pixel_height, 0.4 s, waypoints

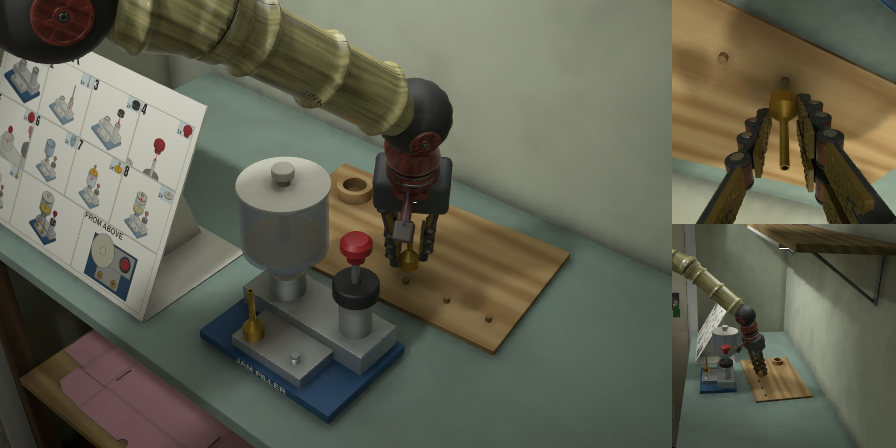R 98 745 901, 5 94 33, -99 0 14, 24. Camera 810, 0 62 79, 100 0 0

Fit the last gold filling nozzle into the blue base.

R420252122500471500494
